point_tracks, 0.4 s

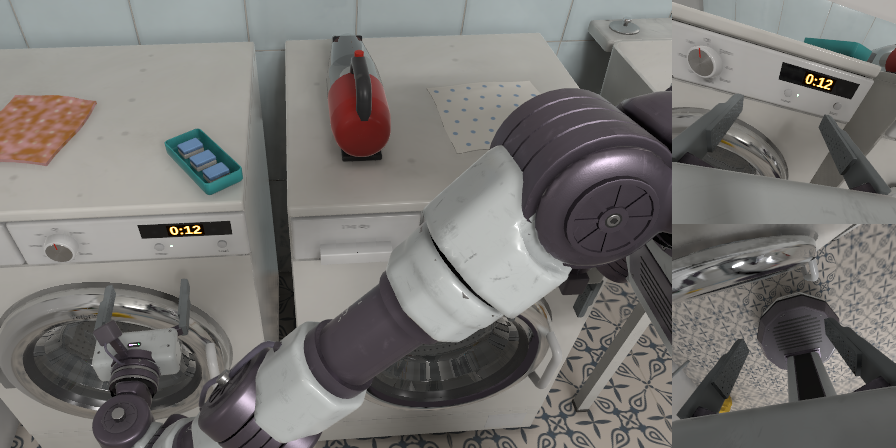R 342 140 923, 0 72 70, 100 -5 5, 104. L -295 107 886, -12 -70 71, 99 -8 9, 104. Camera 1457, 0 -71 -70
0: (565.7, 259.2, 0.839)
1: (507.4, 310.8, 0.920)
2: (581.9, 306.5, 0.926)
10: (136.9, 357.6, 0.801)
11: (186.8, 287.6, 0.892)
12: (106.0, 295.1, 0.881)

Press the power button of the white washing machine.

0: (565.9, 259.3, 0.839)
1: (507.5, 310.9, 0.920)
2: (582.0, 306.6, 0.926)
10: (137.6, 357.5, 0.800)
11: (187.6, 287.5, 0.891)
12: (106.6, 294.8, 0.880)
